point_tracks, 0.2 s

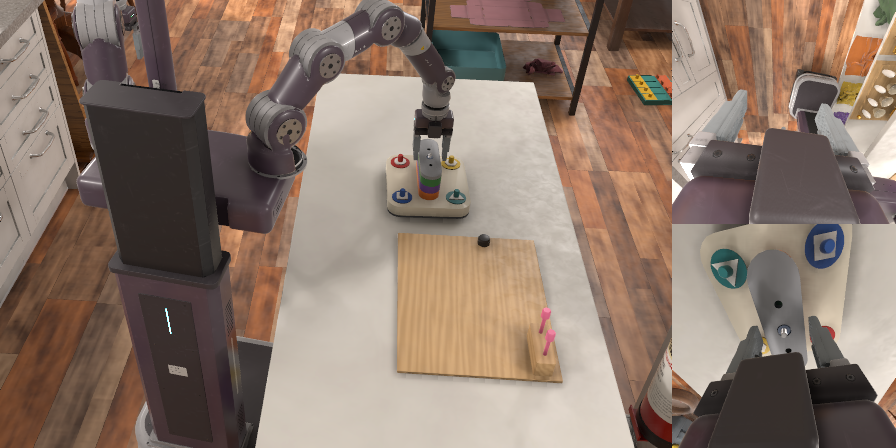R 246 -183 1928, -1 77 64, -100 -2 1, 64. L -577 -467 1989, -1 77 64, 98 15 -16, 94. Base. Camera 1219, 1 -76 -64
0: (433.5, 113.5, 1.851)
1: (445.0, 153.4, 1.928)
2: (413.1, 152.7, 1.928)
10: (113.5, 7.6, 1.912)
11: (141.1, 52.5, 1.980)
12: (101.9, 47.7, 1.998)
base: (0.000, 0.000, 0.000)

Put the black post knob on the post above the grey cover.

0: (437.4, 108.1, 1.829)
1: (447.2, 148.1, 1.908)
2: (418.2, 148.6, 1.904)
10: (113.5, 7.7, 1.912)
11: (141.1, 52.5, 1.980)
12: (101.8, 47.6, 1.998)
